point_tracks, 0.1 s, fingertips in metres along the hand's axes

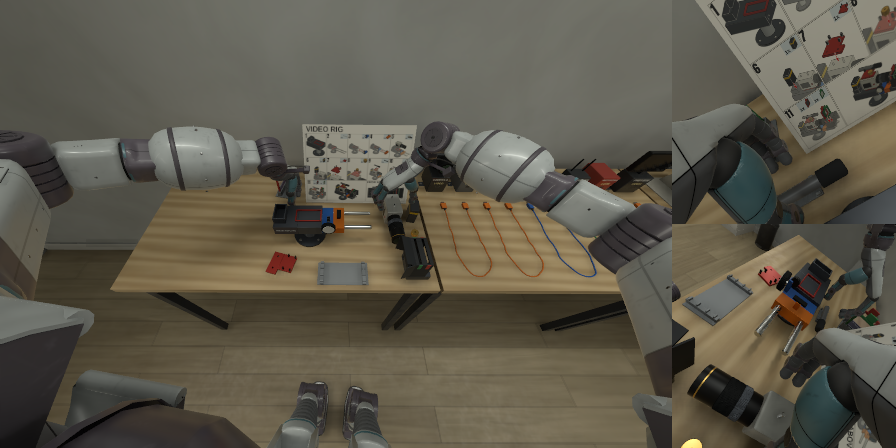R 214 -79 799, 17 57 80, -98 14 11, 88, tips 21 4 154, 33 112 154, 9 112 154. L -161 -98 853, 0 74 68, 0 68 -74, 52, tips 22 -22 153, 34 -93 155, 9 -94 154. Base. Head 8 54. Camera 717, 0 -59 -81
0: (396.7, 176.1, 0.702)
1: (410.6, 198.6, 0.792)
2: (379.7, 203.1, 0.805)
3 thumb: (0.021, 0.004, 0.154)
4 index: (0.033, 0.112, 0.154)
5 middle: (0.009, 0.112, 0.154)
10: (288.3, 168.9, 0.772)
11: (291.3, 203.0, 0.827)
12: (294.0, 191.8, 0.880)
13 thumb: (0.022, -0.022, 0.153)
14 index: (0.034, -0.093, 0.155)
15 middle: (0.009, -0.094, 0.154)
base: (0.000, 0.000, 0.000)
head: (0.142, 0.945)

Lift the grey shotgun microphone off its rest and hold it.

0: (396.7, 176.0, 0.702)
1: (410.6, 198.6, 0.792)
2: (379.7, 203.0, 0.805)
3 thumb: (0.021, 0.003, 0.153)
5 middle: (0.009, 0.113, 0.154)
10: (289.5, 173.2, 0.787)
11: (292.5, 205.8, 0.844)
12: (294.8, 196.0, 0.891)
13 thumb: (0.021, -0.026, 0.153)
14 index: (0.034, -0.088, 0.155)
15 middle: (0.009, -0.089, 0.154)
